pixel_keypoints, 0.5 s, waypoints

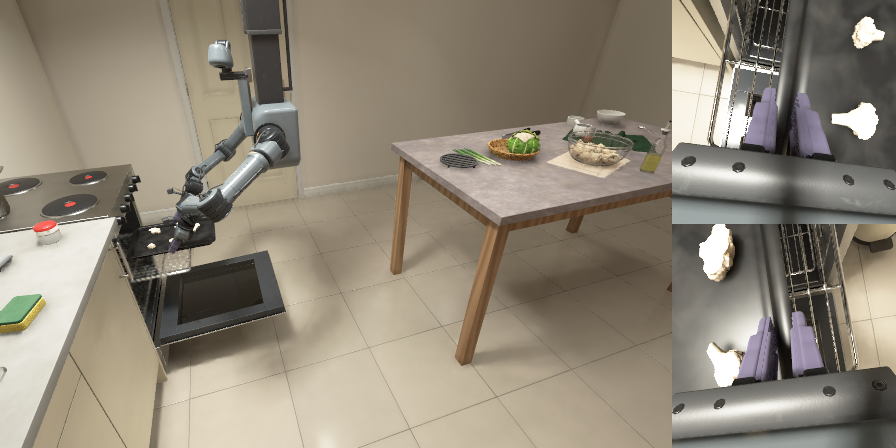R -820 -17 1799, -55 80 23, -32 -46 83, 18. L -737 110 1586, -56 78 27, -32 -51 80, 18. Base. Camera 1542, -1 -86 -52

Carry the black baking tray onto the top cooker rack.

R331476489320506494320503486 L326517490314546484314550493 B500500500
